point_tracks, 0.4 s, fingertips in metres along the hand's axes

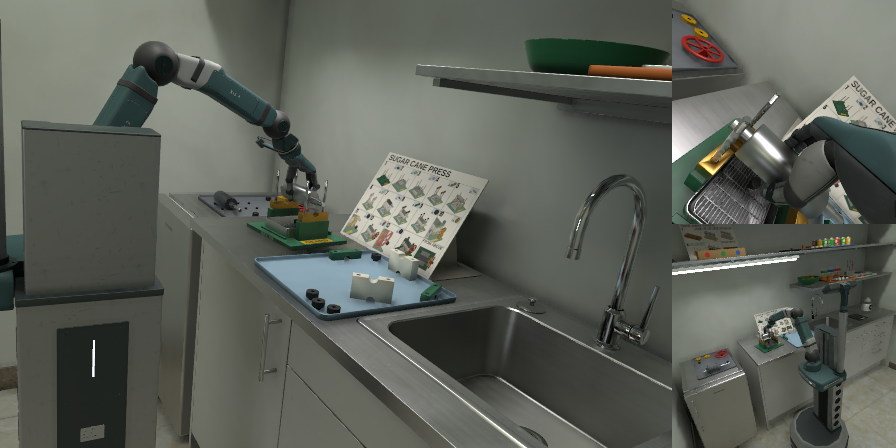R -107 -81 1624, -12 96 25, 77 -7 63, 40, tips 15 18 124, 21 73 125, 5 73 126. Base. Camera 1371, 12 -96 -25
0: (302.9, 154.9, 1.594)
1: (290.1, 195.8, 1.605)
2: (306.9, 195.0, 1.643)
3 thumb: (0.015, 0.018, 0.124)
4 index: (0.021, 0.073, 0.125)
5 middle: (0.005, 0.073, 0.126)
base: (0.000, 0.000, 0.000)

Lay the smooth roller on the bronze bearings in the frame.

0: (302.8, 156.8, 1.594)
1: (292.2, 197.6, 1.610)
2: (304.8, 197.0, 1.638)
3 thumb: (0.017, 0.045, 0.117)
4 index: (0.020, 0.054, 0.120)
5 middle: (0.005, 0.062, 0.122)
